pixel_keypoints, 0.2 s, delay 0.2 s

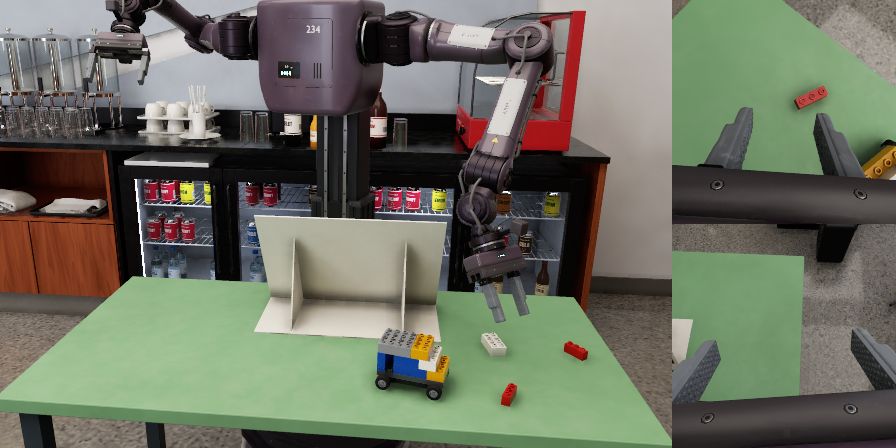R -529 -351 1422, -2 91 -41, -100 -4 -4, 110. L 332 168 1124, 26 94 -21, -87 14 -46, 51. Base. Camera 633, 1 -96 -29

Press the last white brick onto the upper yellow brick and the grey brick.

R289222500 L655543597648627602679624582
